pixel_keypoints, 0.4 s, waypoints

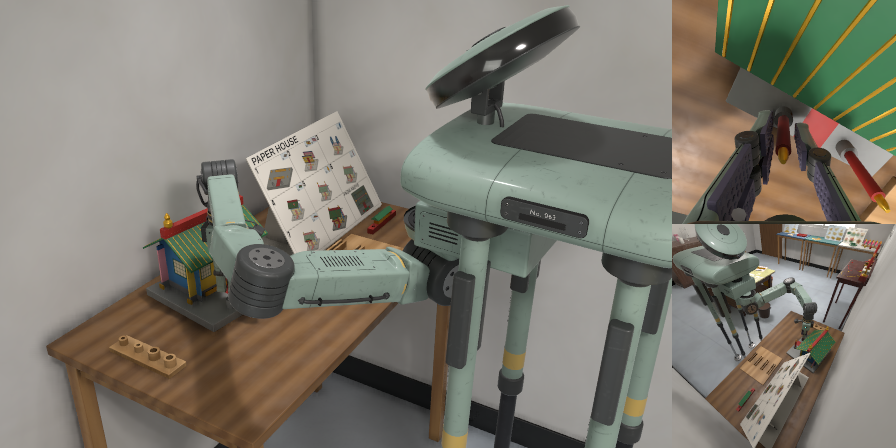R -232 124 1537, 1 89 45, 18 -45 88, 21. Base. Camera 893, -1 -89 -45

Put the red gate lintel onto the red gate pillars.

R388497494389580492396563497 B500500500
